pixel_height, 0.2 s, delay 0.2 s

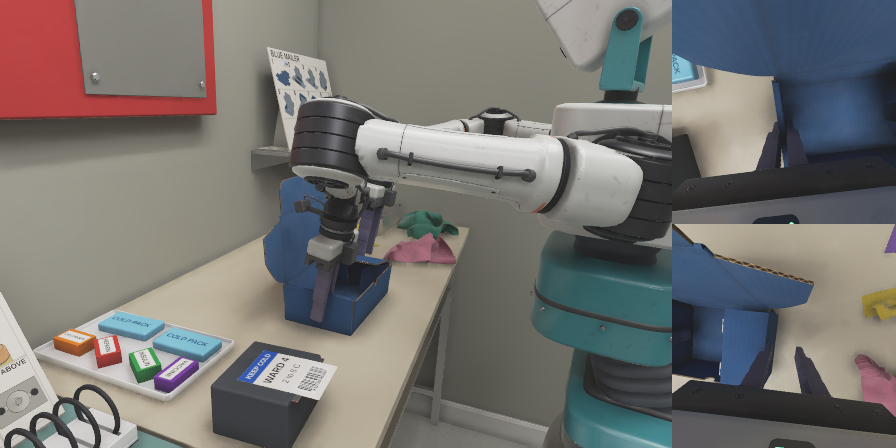R 78 345 1016, -16 99 -5, 43 12 90, 41. L -21 396 782, -16 98 6, 41 1 91, 10. Base. Camera 429, 1 27 96, 100 -3 0

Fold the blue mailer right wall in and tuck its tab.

R363251080499499500502 L319311032500500500498 B500500500
